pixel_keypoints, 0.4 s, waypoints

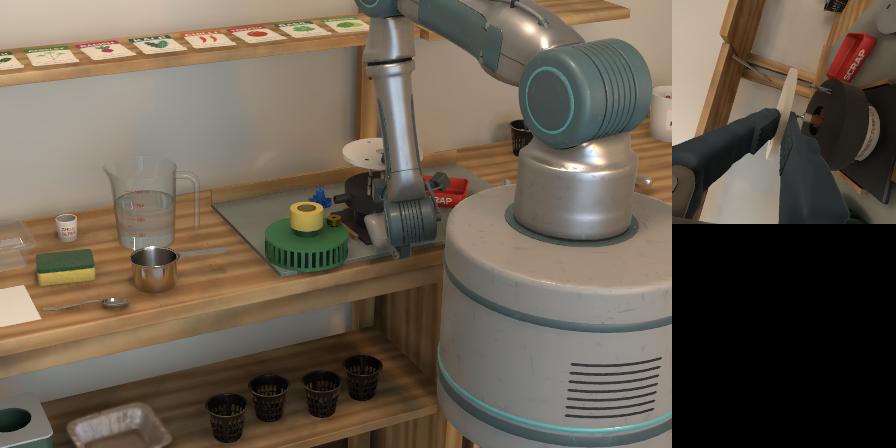R 99 -103 2007, -8 -39 92, -1 92 40, 7. Base. Camera 867, 2 -91 -41

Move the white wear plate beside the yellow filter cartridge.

R547470474539422476539439475 B500500500
